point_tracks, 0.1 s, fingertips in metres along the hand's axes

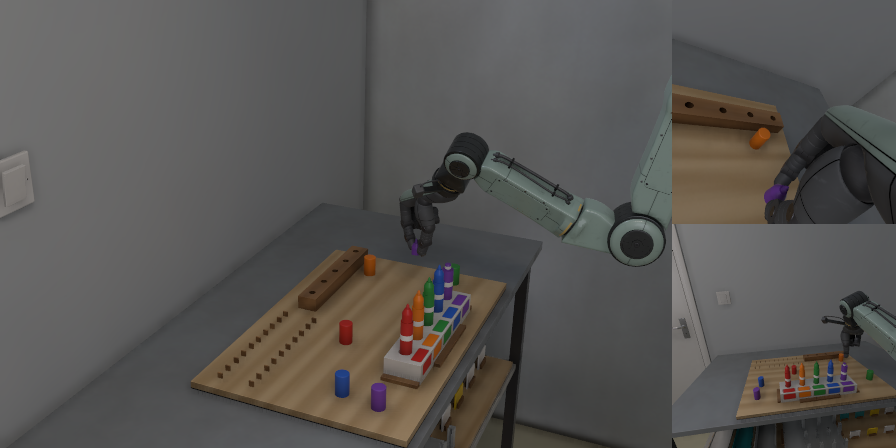R 169 43 1865, -1 92 40, -46 -36 81, 4, tips 19 39 148, 22 71 150, 8 53 77, -14 50 69. Base. Camera 899, 0 -92 -39
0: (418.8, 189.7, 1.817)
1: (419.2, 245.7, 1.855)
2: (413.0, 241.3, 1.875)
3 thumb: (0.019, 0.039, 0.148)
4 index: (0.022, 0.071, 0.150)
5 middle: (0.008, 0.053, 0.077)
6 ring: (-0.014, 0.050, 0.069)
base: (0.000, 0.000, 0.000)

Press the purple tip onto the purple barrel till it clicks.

0: (433.2, 186.9, 1.773)
1: (433.6, 244.1, 1.812)
2: (427.7, 240.6, 1.828)
3 thumb: (0.020, 0.051, 0.145)
4 index: (0.023, 0.059, 0.146)
5 middle: (0.008, 0.054, 0.076)
6 ring: (-0.014, 0.051, 0.068)
